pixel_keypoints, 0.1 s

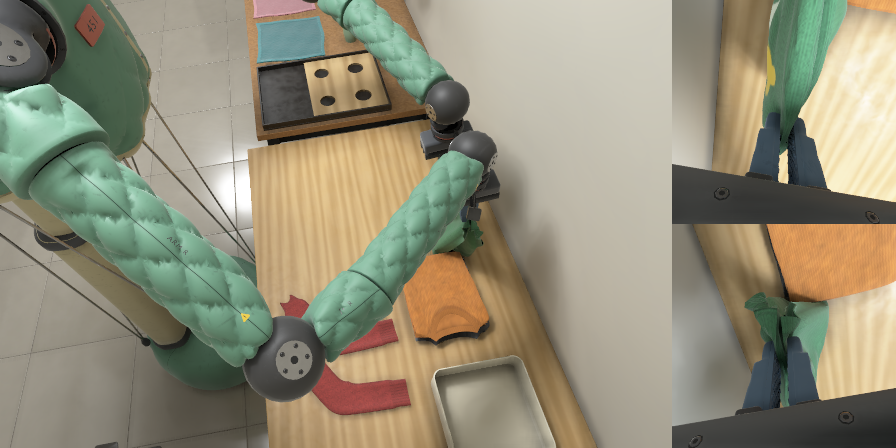R 296 -20 1020, 20 53 83, -97 23 8, 8. L 268 -137 1097, 20 53 83, -97 24 8, 9. Base. Camera 1073, -6 -55 -83

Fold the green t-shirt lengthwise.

R638456481642500483631503483 L614379483610430484620427484 B500500500
